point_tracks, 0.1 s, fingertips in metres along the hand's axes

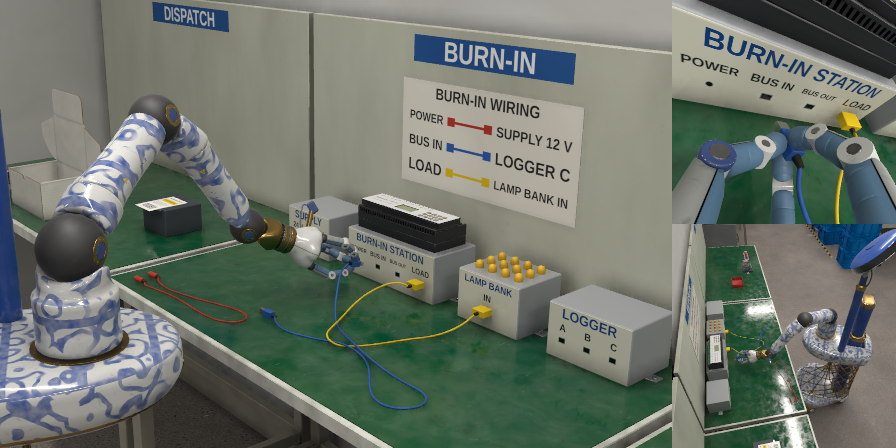R 30 82 2053, 85 31 42, 33 31 -89, 5, tips 0 -6 145, 12 5 146, -11 5 146. Base. Camera 1572, 0 -95 -30
0: (301.1, 244.0, 2.003)
1: (346.8, 258.5, 2.064)
2: (350.6, 262.5, 2.042)
3 thumb: (0.000, -0.006, 0.145)
4 index: (0.012, 0.005, 0.146)
5 middle: (-0.011, 0.005, 0.146)
base: (0.000, 0.000, 0.000)

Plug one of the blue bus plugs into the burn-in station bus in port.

0: (301.5, 254.5, 2.032)
1: (352.3, 260.6, 2.077)
2: (355.1, 263.6, 2.055)
3 thumb: (0.000, 0.003, 0.140)
4 index: (-0.012, -0.004, 0.130)
5 middle: (0.012, -0.003, 0.132)
